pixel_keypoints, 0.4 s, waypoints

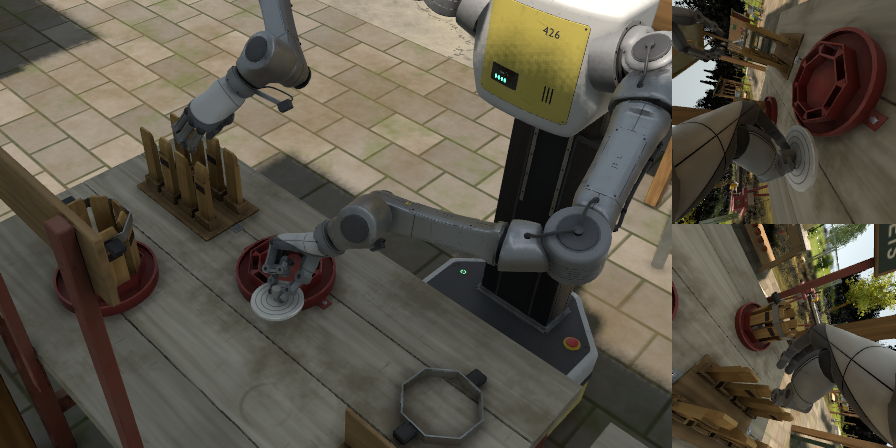R -271 -169 1425, -39 37 84, -70 47 -53, 32, tips 15 26 134, 25 75 136, 6 75 135, -11 75 131. L -106 123 1303, -43 87 24, 68 49 -55, 3, tips 16 -37 134, 18 -64 135, 7 -48 68, -11 -47 60. Base. Camera 1048, 1 -75 -66

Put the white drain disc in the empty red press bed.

R380328500374366499356380501t500500500i500499500m500500500r500501500 L475458565452542566446535563t503478492i503521491m500500500r500500500 B500500500
